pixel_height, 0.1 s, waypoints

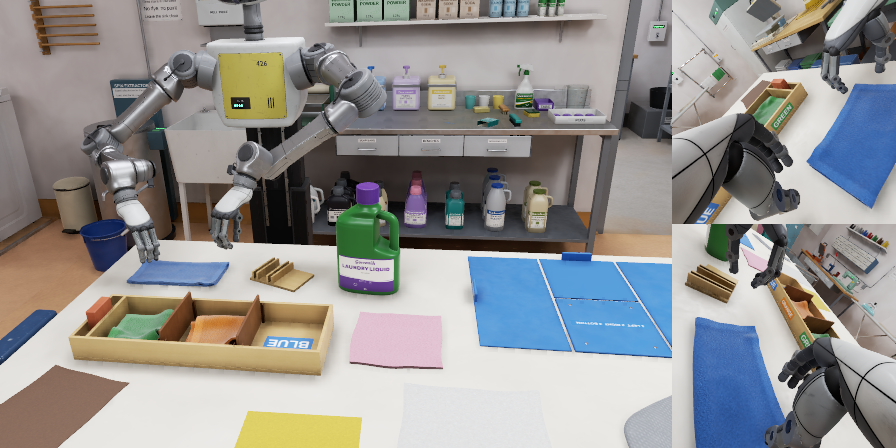R -549 664 1390, -1 100 0, 59 0 -81, 58, tips 12 14 134, 25 88 135, 7 88 135, -12 89 132. L -313 625 1366, 0 100 -1, 57 1 82, 30, tips 15 -28 134, 24 -73 136, 6 -74 135, -11 -74 131. Base. Camera 746, -1 40 92, 100 4 0

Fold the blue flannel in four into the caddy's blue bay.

R163244092501453498500t500500500i500500500m500500500r500500500 L250221161501517500499t500500500i500500500m500500500r500500501 B500500500
